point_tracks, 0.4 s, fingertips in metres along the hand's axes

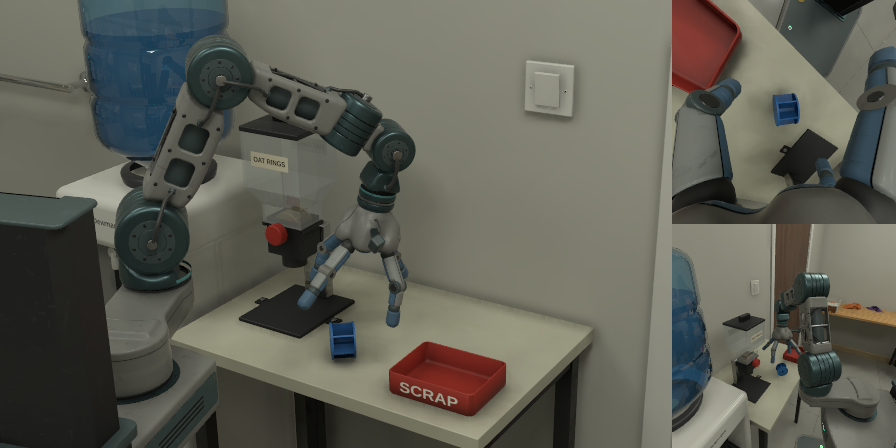R 30 116 1808, -20 91 36, -73 -38 56, 149, tips 0 -83 158, 123 0 138, 0 85 158, -124 0 138. Camera 1659, -4 -93 -36
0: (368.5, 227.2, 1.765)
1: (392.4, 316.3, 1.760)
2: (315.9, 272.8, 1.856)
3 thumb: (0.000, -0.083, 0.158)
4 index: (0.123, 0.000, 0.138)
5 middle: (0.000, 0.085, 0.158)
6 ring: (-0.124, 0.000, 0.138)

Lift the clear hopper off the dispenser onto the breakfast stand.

0: (351.2, 191.9, 1.715)
1: (374.0, 276.7, 1.730)
2: (327.0, 237.2, 1.826)
3 thumb: (0.000, -0.066, 0.157)
4 index: (0.124, 0.000, 0.138)
5 middle: (0.000, 0.067, 0.158)
6 ring: (-0.124, 0.000, 0.139)
